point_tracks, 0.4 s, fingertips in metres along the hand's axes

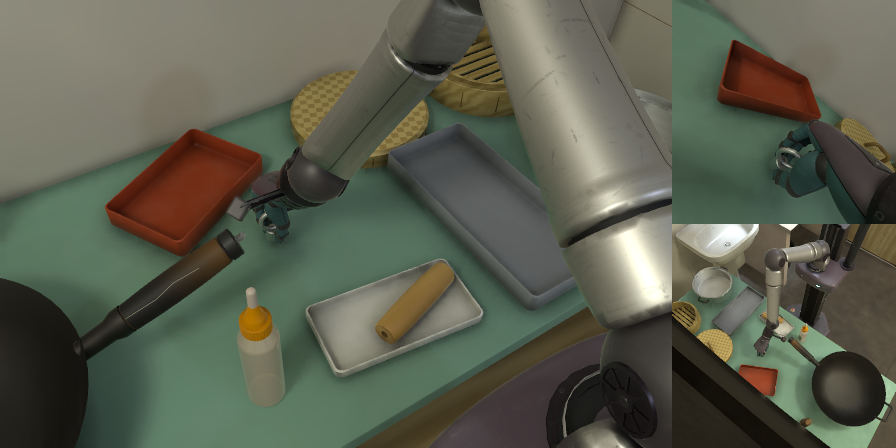R -97 9 998, -1 68 74, -53 -63 57, 12, tips 14 32 124, 23 61 125, 6 58 125, -10 43 56, -22 42 51. Base. Camera 1620, 1 -67 -74
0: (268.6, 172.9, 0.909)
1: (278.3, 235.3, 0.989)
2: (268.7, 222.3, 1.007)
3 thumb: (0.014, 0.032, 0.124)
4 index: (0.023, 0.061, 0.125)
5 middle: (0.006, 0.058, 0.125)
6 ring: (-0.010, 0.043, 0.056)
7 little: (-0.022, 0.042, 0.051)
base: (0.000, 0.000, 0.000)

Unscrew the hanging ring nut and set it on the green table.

0: (269.0, 174.6, 0.912)
1: (276.8, 234.1, 0.994)
2: (270.9, 226.1, 1.006)
3 thumb: (0.017, 0.047, 0.120)
4 index: (0.021, 0.049, 0.121)
5 middle: (0.006, 0.053, 0.123)
7 little: (-0.021, 0.041, 0.052)
